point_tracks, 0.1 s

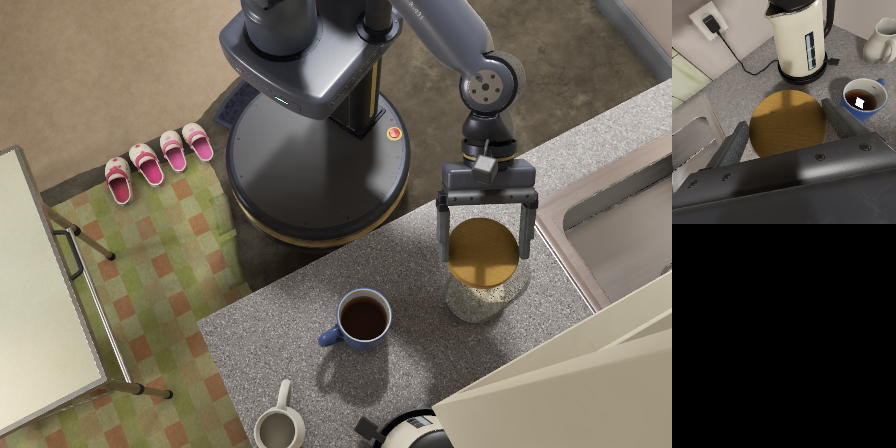R 201 36 796, 4 94 35, -100 4 2, 97. Camera 992, -2 -33 -94
0: (487.2, 163.5, 0.754)
1: (526.1, 247.7, 0.795)
2: (439.7, 250.9, 0.797)

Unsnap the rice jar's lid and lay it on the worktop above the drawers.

0: (475.5, 158.5, 0.753)
1: (511.3, 243.1, 0.794)
2: (432.2, 246.1, 0.796)
